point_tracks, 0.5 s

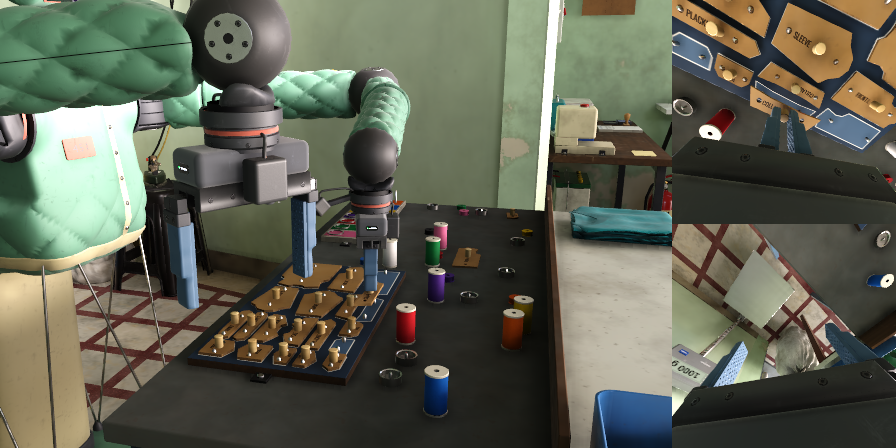R -79 48 612, 1 96 27, 78 -18 60, 110. L 56 94 1112, 1 96 27, 1 -27 96, 11. Camera 1250, -1 -96 -27
0: (241.4, 143.8, 0.580)
1: (181.9, 293.0, 0.573)
2: (305.2, 260.9, 0.651)
10: (369.6, 209.4, 1.080)
11: (369.0, 276.9, 1.127)
12: (369.6, 283.6, 1.097)

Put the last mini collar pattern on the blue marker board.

0: (241.4, 143.8, 0.580)
1: (181.8, 292.9, 0.573)
2: (305.1, 260.9, 0.651)
10: (369.7, 216.6, 1.084)
11: (369.1, 284.7, 1.126)
12: (369.6, 289.2, 1.106)
